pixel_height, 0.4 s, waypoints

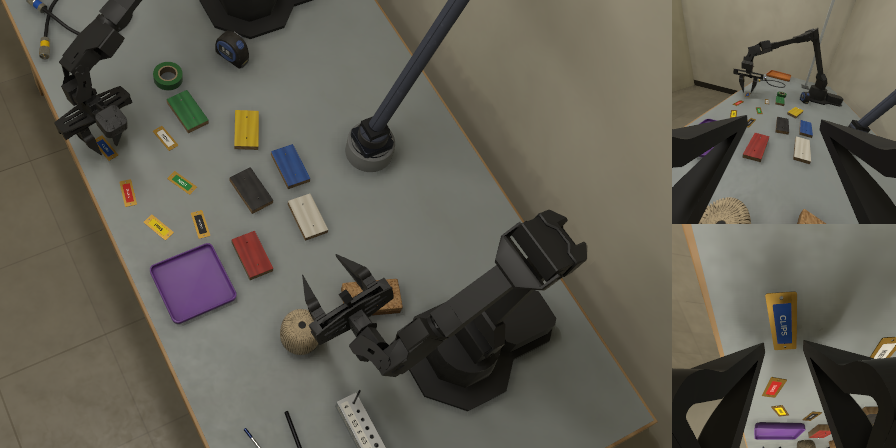R -290 1577 980, 21 95 -25, 77 0 64, 35. L 132 1394 640, -51 16 84, 83 -17 54, 66. Camera 1603, 10 88 46, 99 -11 0

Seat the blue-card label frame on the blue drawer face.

R107148015500500501500 L323271209500500500500
